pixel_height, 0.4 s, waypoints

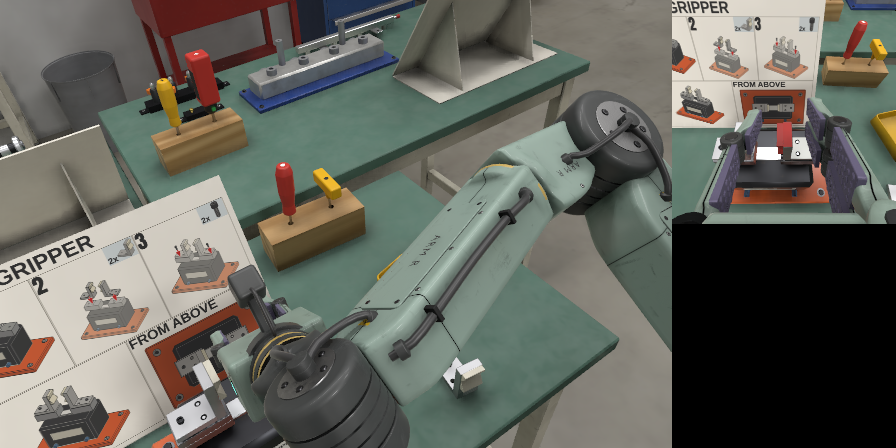R -129 438 326, -43 57 70, 85 0 53, 45. Base. Camera 697, -5 67 74, 100 8 0

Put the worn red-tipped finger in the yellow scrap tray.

R252356190500499500500 B500500500
